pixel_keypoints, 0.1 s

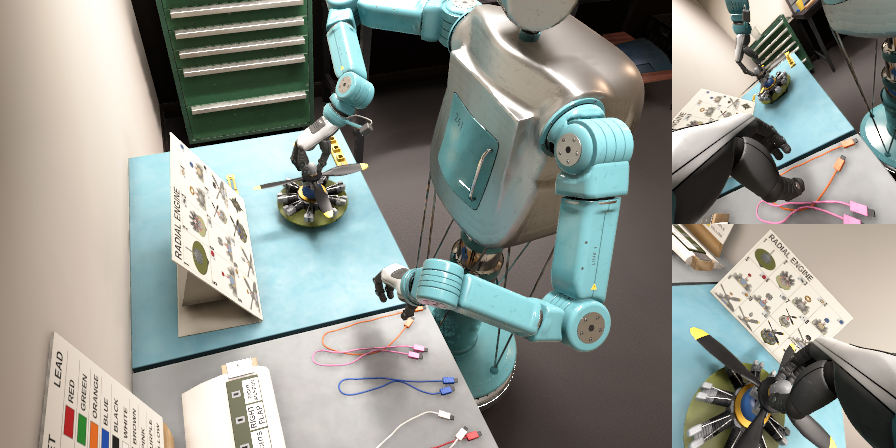R -59 -138 1266, -4 70 71, -95 20 -25, 16, tips 15 31 124, 21 61 125, 4 63 125. L 122 162 1024, -1 69 72, 53 61 -58, 40, tips 15 -19 124, 21 -74 126, 4 -74 125. Base. Camera 962, 2 -69 -72

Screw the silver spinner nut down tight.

R475357500479417497471415506t502518494i500491497m500493498 L565562500t500500500i500500500m500500500 B500500500
